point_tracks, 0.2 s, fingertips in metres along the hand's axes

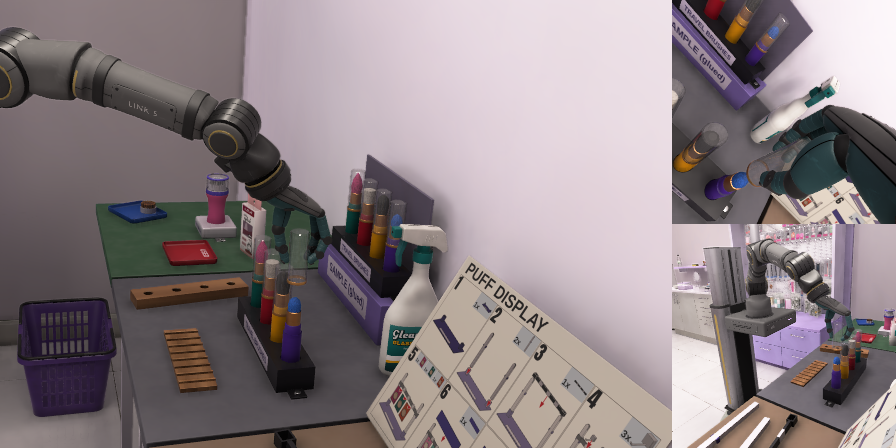R -56 44 1167, -7 95 31, 93 -5 37, 22, tips 13 22 105, 18 56 105, 3 57 105. Base. Camera 623, 9 -94 -32
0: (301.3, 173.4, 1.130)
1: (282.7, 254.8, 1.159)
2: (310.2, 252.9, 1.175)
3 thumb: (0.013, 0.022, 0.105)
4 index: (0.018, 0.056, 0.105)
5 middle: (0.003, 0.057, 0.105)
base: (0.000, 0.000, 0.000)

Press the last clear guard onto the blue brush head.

0: (301.6, 173.7, 1.129)
1: (288.1, 254.7, 1.162)
2: (305.5, 253.5, 1.172)
3 thumb: (0.014, 0.032, 0.103)
4 index: (0.017, 0.051, 0.104)
5 middle: (0.003, 0.052, 0.104)
